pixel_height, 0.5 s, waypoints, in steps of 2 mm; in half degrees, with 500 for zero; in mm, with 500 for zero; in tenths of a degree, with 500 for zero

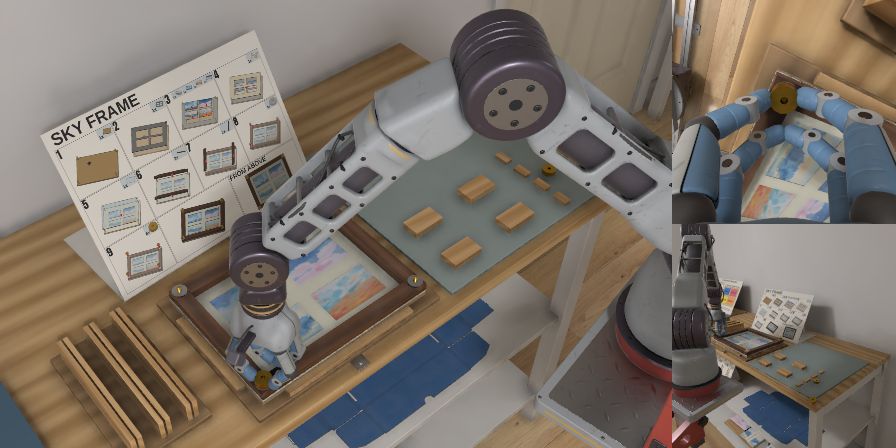R -95 1061 741, 0 100 0, -91 -1 41, 18, tips 18 -17 147, 18 18 147, -18 6 143, -18 -5 143. Base. Camera 1919, 0 72 70, 100 0 0

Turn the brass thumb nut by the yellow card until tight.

R270367429500521500485t501526486i500464479m500476485r500524484 B500500500
